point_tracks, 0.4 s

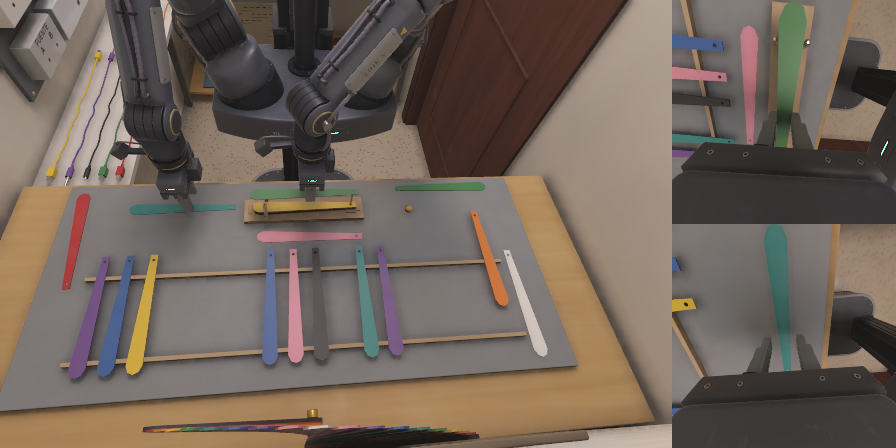R -318 -56 807, -7 52 85, -8 -85 52, 35. L -55 -71 792, -8 52 85, -8 -85 52, 20. Base. Camera 1552, 7 -52 -85
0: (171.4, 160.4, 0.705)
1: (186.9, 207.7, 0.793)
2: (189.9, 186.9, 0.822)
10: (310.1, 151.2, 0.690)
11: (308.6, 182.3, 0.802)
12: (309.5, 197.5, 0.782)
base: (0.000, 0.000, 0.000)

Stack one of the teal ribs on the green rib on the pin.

0: (174.7, 167.4, 0.723)
1: (189.6, 213.1, 0.811)
2: (192.5, 192.3, 0.840)
10: (309.7, 153.4, 0.697)
11: (308.8, 185.3, 0.807)
12: (309.4, 198.1, 0.789)
